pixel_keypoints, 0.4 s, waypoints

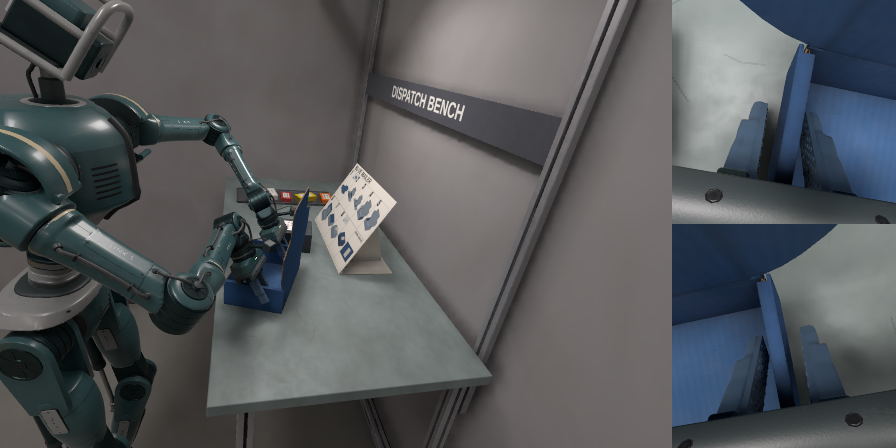R -187 189 965, 37 88 31, -10 36 -93, 26. L -160 107 1194, 37 86 36, -12 42 -90, 26. Base. Camera 648, 14 -90 -41

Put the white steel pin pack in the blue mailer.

R409522428431578435426593431 L436478481451530485453523478 B500500500
